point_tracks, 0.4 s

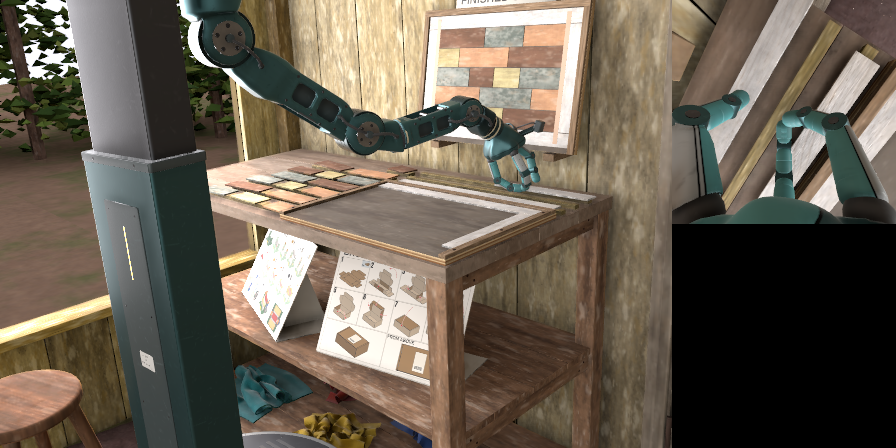R 443 -87 1599, 47 86 18, -67 48 -56, 29, tips 0 -54 153, 6 4 145, -6 3 145. Base. Camera 452, -8 -95 -29
0: (501.0, 141.2, 1.576)
1: (527.8, 181.6, 1.612)
2: (517.1, 190.9, 1.585)
3: (0.000, -0.054, 0.153)
4: (0.006, 0.004, 0.145)
5: (-0.006, 0.003, 0.145)
base: (0.000, 0.000, 0.000)

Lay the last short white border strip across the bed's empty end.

0: (501.1, 140.7, 1.576)
1: (526.2, 182.6, 1.608)
2: (518.9, 189.0, 1.589)
4: (0.000, 0.000, 0.141)
5: (0.000, -0.001, 0.141)
